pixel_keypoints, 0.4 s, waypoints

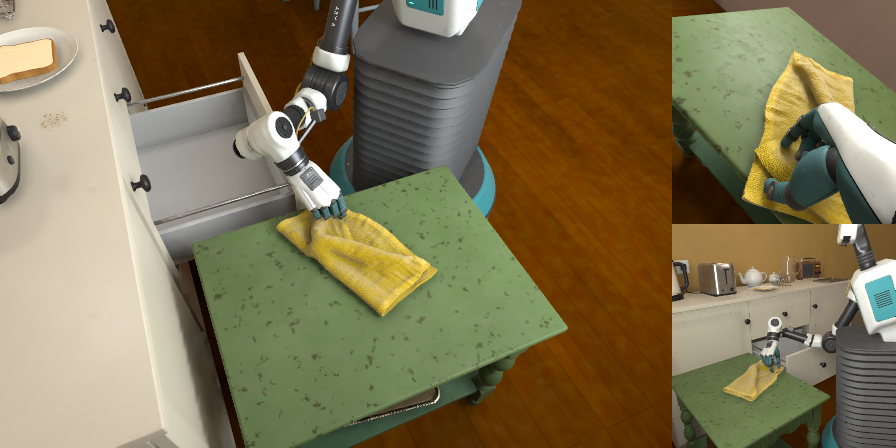R -10 -36 1067, 17 47 87, 68 58 -45, 26, tips 15 18 124, 15 75 125, 7 44 75, -10 40 66, -22 39 59. Camera 1383, 0 -60 -80

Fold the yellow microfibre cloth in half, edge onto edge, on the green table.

R484430500490468498500481502t500508500i500493500m500500499r500500500l501500499
